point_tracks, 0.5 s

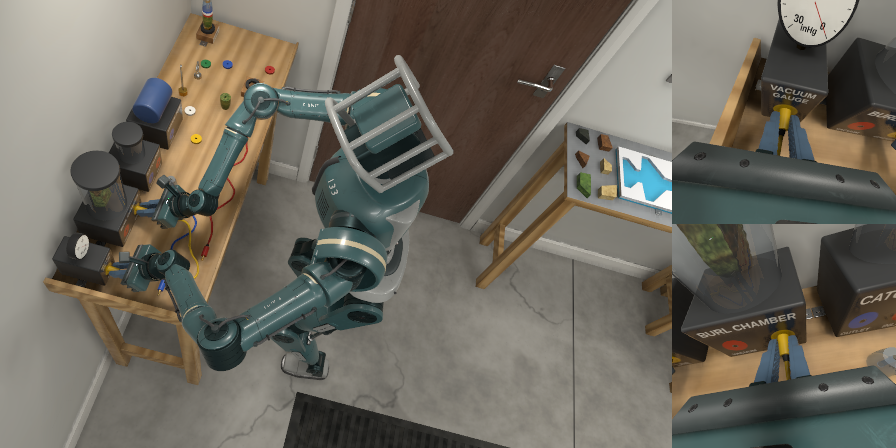R -529 -40 1550, -89 7 45, 19 -84 50, 14. L -566 119 1454, -85 9 52, 21 -84 50, 14. Base. Camera 2318, 18 -48 -86
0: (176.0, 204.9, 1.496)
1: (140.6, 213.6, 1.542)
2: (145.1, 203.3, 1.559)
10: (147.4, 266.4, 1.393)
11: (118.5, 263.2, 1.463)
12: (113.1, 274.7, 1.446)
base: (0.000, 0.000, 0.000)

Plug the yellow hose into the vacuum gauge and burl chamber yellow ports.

0: (176.4, 204.9, 1.496)
1: (139.9, 216.1, 1.538)
2: (146.6, 201.0, 1.563)
10: (148.2, 266.5, 1.392)
11: (120.3, 260.6, 1.466)
12: (112.4, 277.6, 1.441)
